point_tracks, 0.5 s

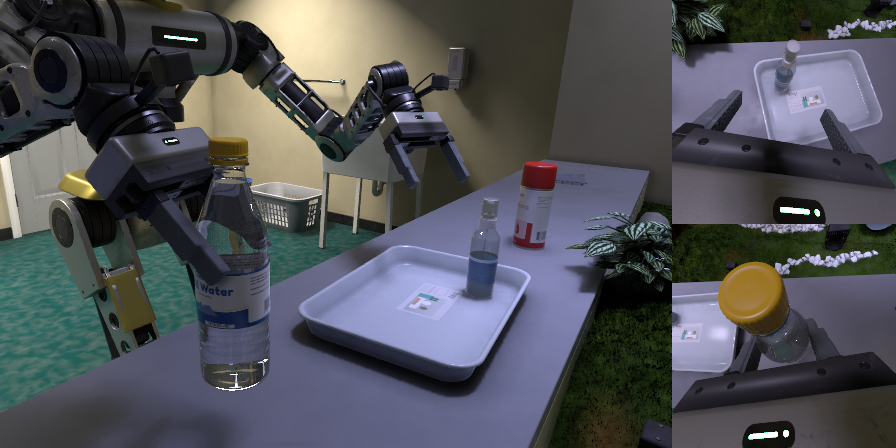R -87 25 409, 65 76 -4, -35 26 -90, 59. L 171 -80 802, 37 87 -33, -82 13 -55, 110. Camera 321, 3 -96 -28
0: (145.6, 147.4, 0.414)
1: (257.2, 239.3, 0.445)
2: (206.8, 268.5, 0.374)
10: (407.2, 118.9, 0.842)
11: (408.3, 178.9, 0.766)
12: (462.7, 172.8, 0.838)

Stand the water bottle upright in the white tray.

0: (259.1, 124.5, 0.492)
1: (345.2, 203.3, 0.526)
2: (327.4, 219.7, 0.462)
10: (407.2, 118.8, 0.842)
11: (408.3, 178.7, 0.766)
12: (462.7, 172.7, 0.839)
